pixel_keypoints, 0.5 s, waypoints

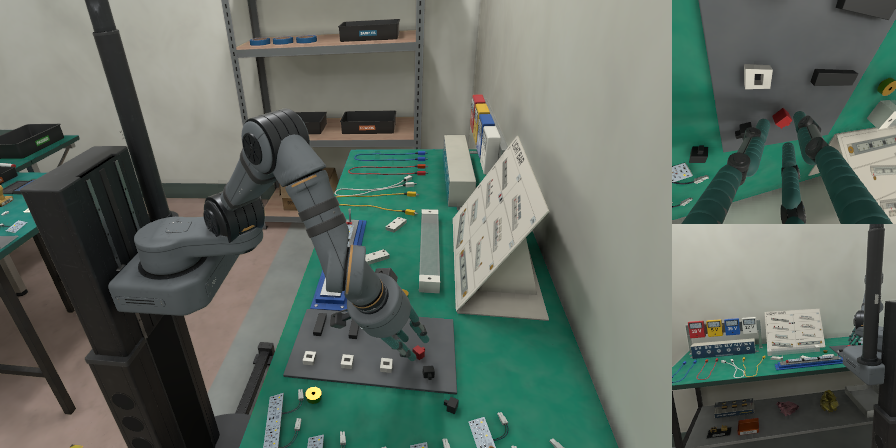R 155 241 923, 47 57 67, -62 -33 71, 36. Base. Camera 734, -7 -87 -50

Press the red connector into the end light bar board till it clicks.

R541659496577697504570658496
